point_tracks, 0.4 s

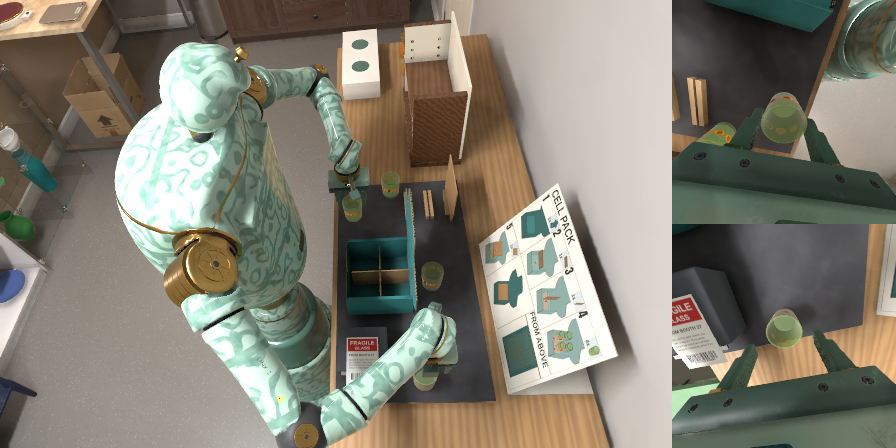R 201 322 1023, 11 57 81, 99 -5 -10, 78. L 46 -63 1326, 12 58 81, -99 6 10, 57. Base. Camera 1158, -12 -57 -81
0: (428.0, 348.1, 0.926)
1: (402.7, 367.2, 1.028)
2: (447.2, 366.5, 1.019)
10: (347.0, 173.6, 1.230)
11: (337.7, 202.0, 1.330)
12: (364.2, 200.4, 1.322)
base: (0.000, 0.000, 0.000)

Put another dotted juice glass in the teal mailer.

0: (428.0, 348.0, 0.926)
1: (402.7, 367.2, 1.028)
2: (447.2, 366.5, 1.019)
10: (343.5, 173.9, 1.194)
11: (335.9, 201.5, 1.297)
12: (360.7, 202.9, 1.283)
